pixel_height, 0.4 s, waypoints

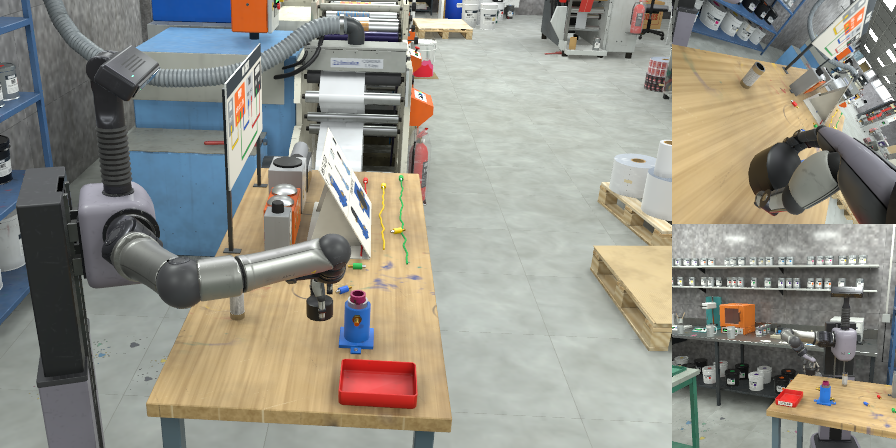R -20 799 1380, 1 100 0, -15 1 99, 51, tips 11 7 105, 20 70 106, 5 71 106, -9 37 47. Base. Camera 945, 1 40 92, 100 -2 0

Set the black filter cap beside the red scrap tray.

R313346053500540501485t501520498i499489498m500491498r500500500 B500500500
